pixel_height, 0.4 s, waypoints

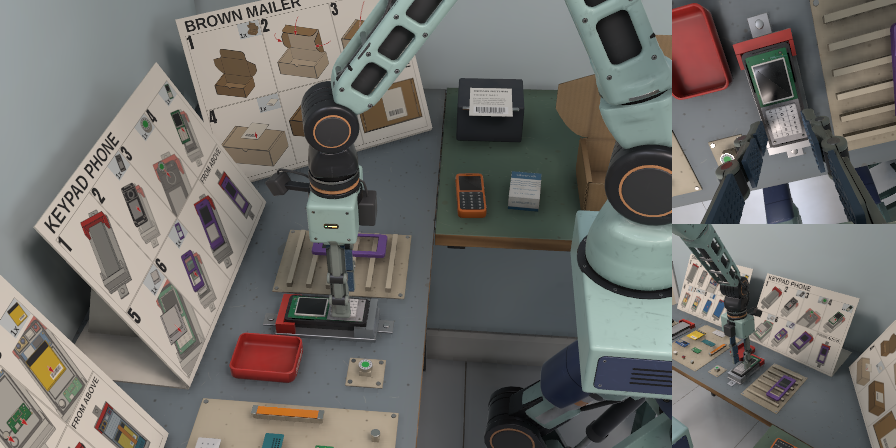R -33 803 885, 1 100 0, 13 -1 99, 42. Camera 870, -3 61 79, 100 5 0

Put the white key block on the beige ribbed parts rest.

R342297053500500500500
